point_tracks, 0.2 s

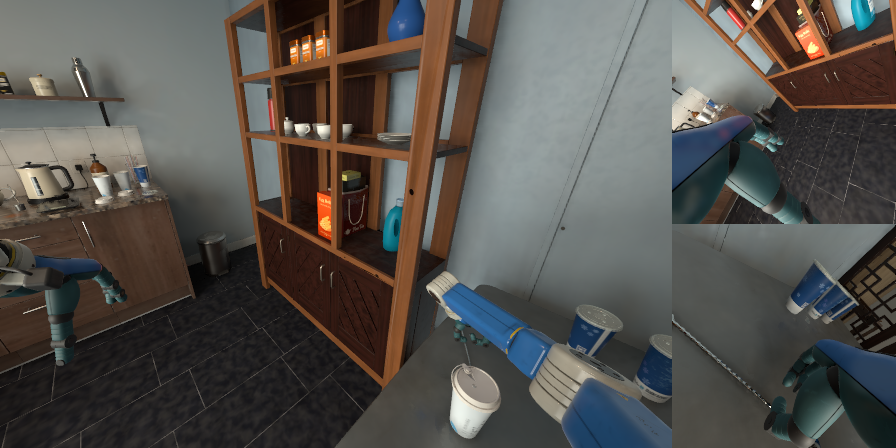R 397 357 742, 0 92 40, 97 11 -23, 9, tips 18 30 106, 18 64 108, 6 43 74. L -368 149 383, 0 92 40, 19 40 -90, 96, tips 15 12 123, 21 -106 124, 4 -106 125. Base. Camera 659, 0 -91 -41
0: (478.4, 312.3, 0.694)
1: (463.6, 342.5, 0.746)
2: (474.4, 344.7, 0.739)
3: (0.018, 0.030, 0.106)
4: (0.018, 0.064, 0.108)
5: (0.006, 0.043, 0.074)
10: (58.6, 252.0, 0.334)
11: (63.8, 353.1, 0.331)
12: (116.2, 295.4, 0.435)
13: (0.015, 0.012, 0.123)
14: (0.021, -0.106, 0.124)
15: (0.004, -0.106, 0.125)
base: (0.000, 0.000, 0.000)

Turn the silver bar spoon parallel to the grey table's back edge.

0: (478.5, 313.2, 0.696)
1: (463.7, 343.2, 0.748)
2: (474.4, 345.3, 0.742)
4: (0.018, 0.064, 0.107)
5: (0.006, 0.044, 0.074)
10: (58.1, 252.2, 0.334)
11: (63.4, 353.4, 0.330)
12: (115.9, 295.5, 0.434)
